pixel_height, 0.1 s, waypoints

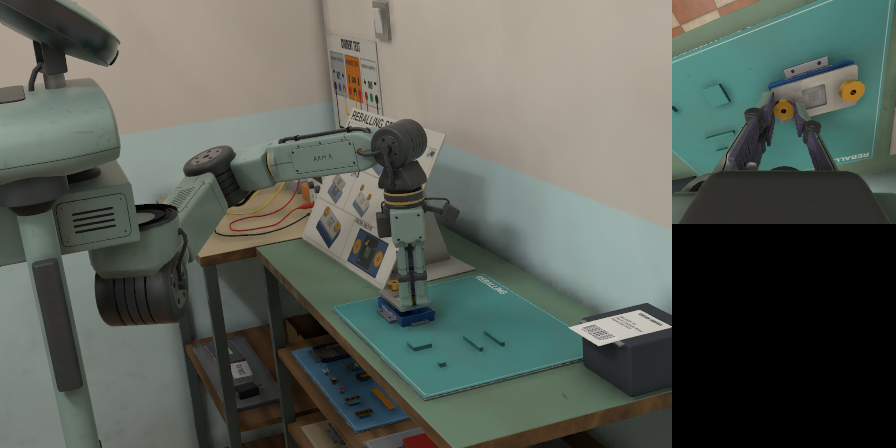R 63 580 1592, 0 100 0, -2 0 100, 24. Camera 638, -3 27 96, 99 11 0

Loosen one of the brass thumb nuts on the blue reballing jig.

R411290059500467500496
